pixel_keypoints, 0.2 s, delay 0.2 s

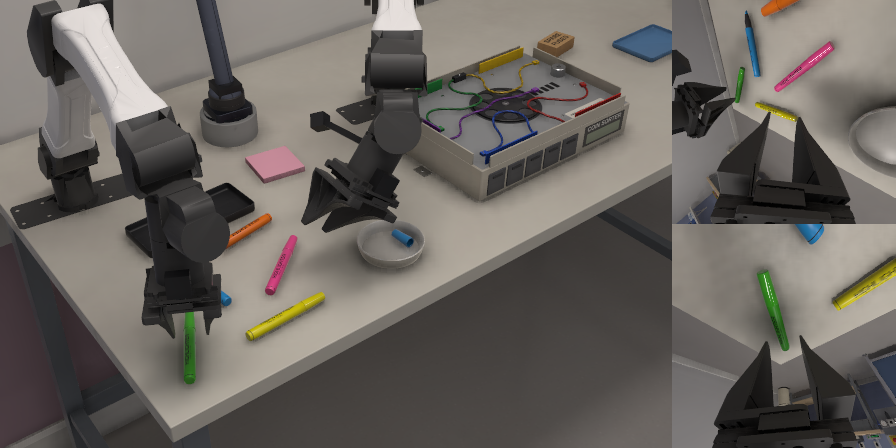R -184 130 1129, 5 93 37, 99 -10 10, 40. L -25 -5 1231, -49 85 20, 74 28 61, 34. Camera 822, -2 -80 -60

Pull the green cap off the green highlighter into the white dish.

R343557512330686514376679513 L523380500
